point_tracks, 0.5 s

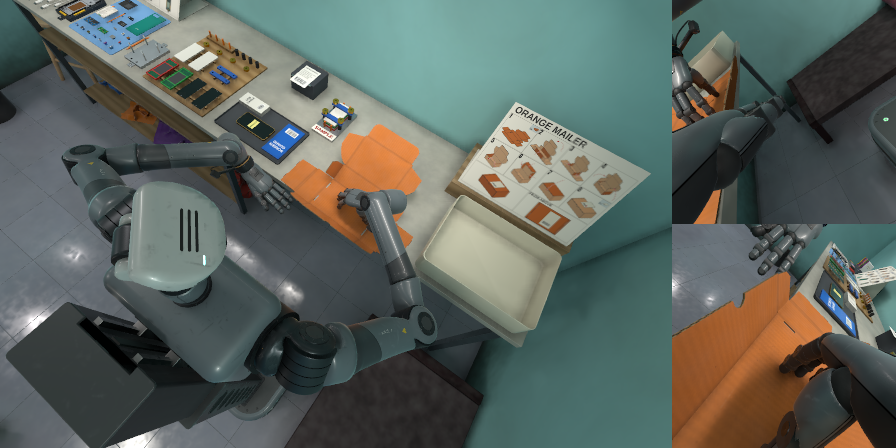R 59 -42 1096, -4 36 93, -80 -57 18, 96, tips 17 -13 122, 28 97 126, 6 107 125, -18 107 121. L -261 -90 1104, -7 45 89, -86 -48 18, 28, tips 59 -103 74, 33 -143 96, 6 -153 101, -22 -144 97. Base. Camera 1775, 10 -44 -89
0: (355.3, 196.2, 0.984)
1: (365.2, 220.3, 1.086)
2: (338.6, 201.9, 1.107)
3: (0.017, -0.013, 0.122)
4: (0.028, 0.097, 0.126)
5: (0.006, 0.107, 0.125)
6: (-0.018, 0.107, 0.121)
10: (256.3, 178.3, 0.997)
11: (256.2, 194.5, 1.108)
12: (267.2, 200.8, 1.100)
13: (0.059, -0.103, 0.074)
14: (0.033, -0.143, 0.096)
15: (0.006, -0.153, 0.101)
16: (-0.022, -0.144, 0.097)
base: (0.000, 0.000, 0.000)

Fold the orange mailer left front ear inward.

0: (354.8, 197.0, 0.989)
1: (365.2, 221.2, 1.089)
2: (338.6, 203.0, 1.111)
4: (0.028, 0.096, 0.126)
10: (273.6, 162.2, 0.992)
11: (270.1, 178.8, 1.104)
12: (281.0, 186.0, 1.097)
13: (0.058, -0.103, 0.074)
16: (-0.022, -0.145, 0.097)
